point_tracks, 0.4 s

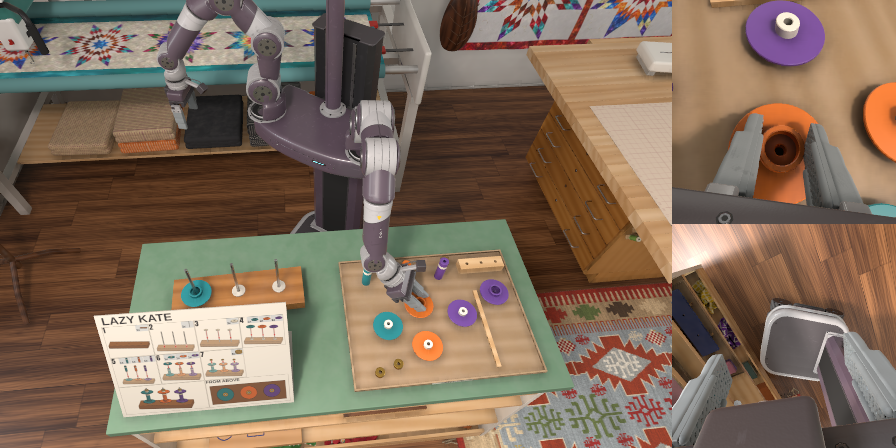R -504 -370 1490, -3 59 81, 13 -80 59, 94. L 244 221 1253, 65 60 46, -29 76 -58, 35. Base. Camera 2021, 2 -59 -80
0: (177.7, 84.4, 1.394)
1: (181.2, 125.4, 1.457)
2: (192.4, 103.6, 1.524)
10: (395.4, 277.4, 1.198)
11: (418.3, 308.5, 1.237)
12: (421.7, 292.0, 1.269)
base: (0.000, 0.000, 0.000)

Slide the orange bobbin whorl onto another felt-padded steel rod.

0: (177.7, 84.4, 1.394)
1: (181.3, 125.3, 1.457)
2: (192.4, 103.6, 1.524)
10: (390.2, 262.8, 1.143)
11: (413.4, 296.3, 1.182)
12: (417.7, 282.8, 1.207)
base: (0.000, 0.000, -0.001)
